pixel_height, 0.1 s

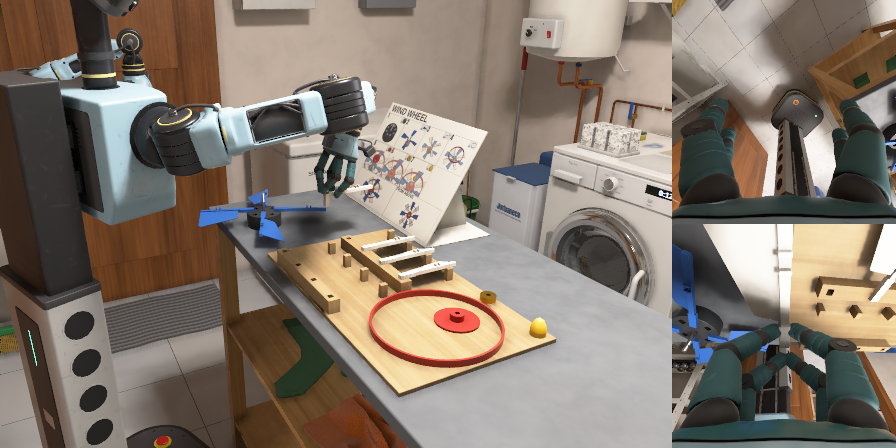R -16 419 1254, -31 92 -22, 54 -2 -84, 5, tips 18 -10 129, 19 11 131, -19 7 129, -19 -3 129. L -552 337 1596, 0 100 0, 99 0 -12, 112, tips 19 66 131, 19 -66 131, -19 -66 131, -19 66 131. Base. Camera 553, 0 37 93, 100 0 0

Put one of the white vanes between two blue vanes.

R300179137506485494495t500524486i500461471m500466473r500533473 L139122216500500500500 B500500500
